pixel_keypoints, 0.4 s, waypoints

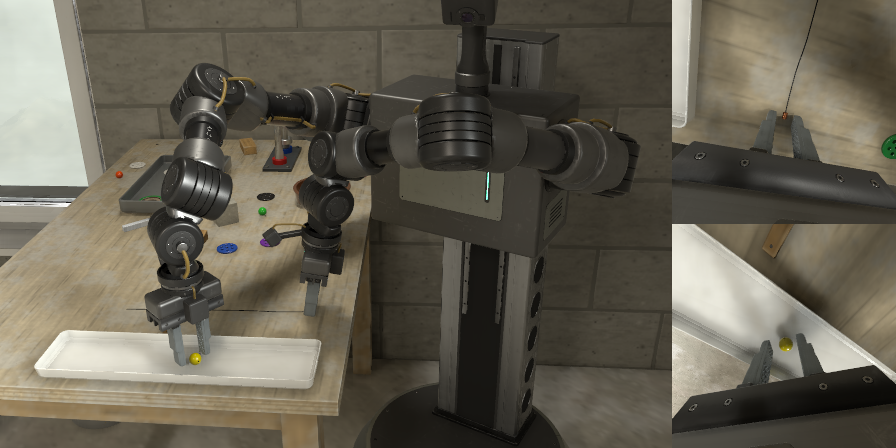R -231 205 1171, 4 90 43, 75 -30 58, 34. L -45 144 1307, -14 89 44, 7 -43 90, 22. Base. Camera 703, -3 -90 -43

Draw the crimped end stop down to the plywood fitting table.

R341515466324634457375602478 L482476476475553488470584465 B500500500
